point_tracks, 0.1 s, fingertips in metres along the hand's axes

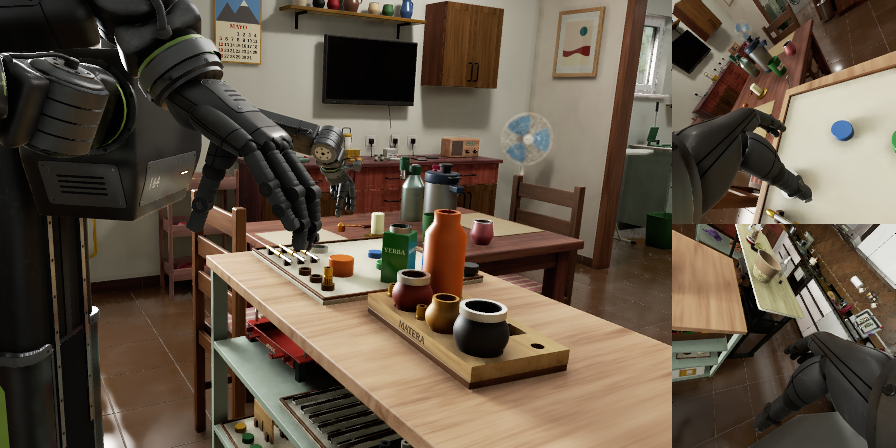R -68 2 476, -4 98 22, 95 10 -28, 81, tips 13 -10 103, 18 89 104, 3 90 105, -11 90 102, -24 88 86. L 21 -35 1527, -3 98 21, -37 18 -91, 77, tips 13 6 105, 20 -84 105, 5 -85 105, -8 -34 55, -18 -32 50. Base. Camera 426, 4 -98 -21
0: (251.7, 72.3, 0.449)
1: (194.9, 219.2, 0.490)
2: (308.9, 232.1, 0.461)
3 thumb: (0.013, -0.010, 0.103)
4 index: (0.018, 0.089, 0.104)
5 middle: (0.003, 0.090, 0.105)
6 ring: (-0.011, 0.090, 0.102)
7 little: (-0.024, 0.088, 0.086)
10: (344.9, 163.1, 1.501)
11: (336.3, 212.5, 1.482)
12: (349.8, 206.4, 1.571)
13 thumb: (0.013, 0.006, 0.105)
14 index: (0.020, -0.084, 0.105)
15 middle: (0.005, -0.085, 0.105)
16 ring: (-0.008, -0.034, 0.055)
17 little: (-0.018, -0.032, 0.050)
base: (0.000, 0.000, 0.000)

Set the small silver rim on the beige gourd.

0: (251.4, 72.3, 0.449)
1: (194.6, 219.2, 0.490)
2: (308.6, 232.2, 0.461)
10: (324.0, 174.1, 1.540)
11: (316.9, 222.6, 1.520)
12: (327.5, 215.6, 1.612)
13 thumb: (0.012, 0.006, 0.104)
14 index: (0.020, -0.085, 0.105)
16 ring: (-0.009, -0.034, 0.055)
17 little: (-0.017, -0.032, 0.050)
